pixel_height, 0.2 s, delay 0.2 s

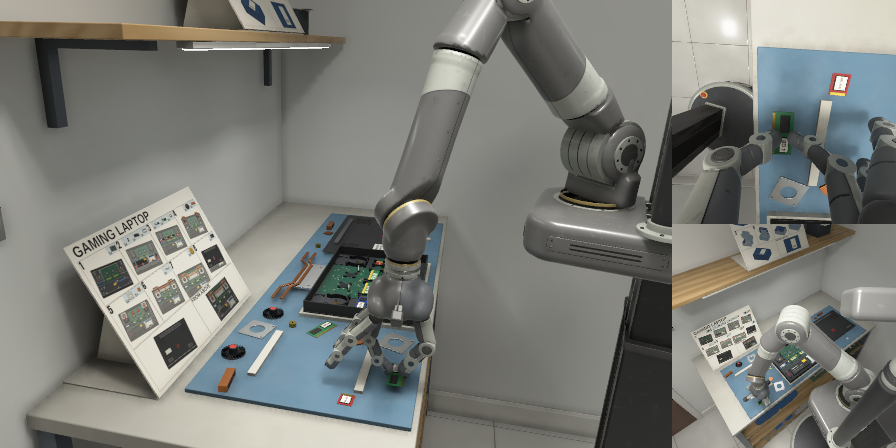R 120 545 840, 0 100 0, -97 0 23, 6, tips 0 -15 176, 30 112 167, 0 15 179, -30 112 167. Base. Camera 593, 1 32 95, 100 -2 0

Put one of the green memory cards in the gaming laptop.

R395360054500500500494t500508497i500487508m500484493r500487508 B500500500
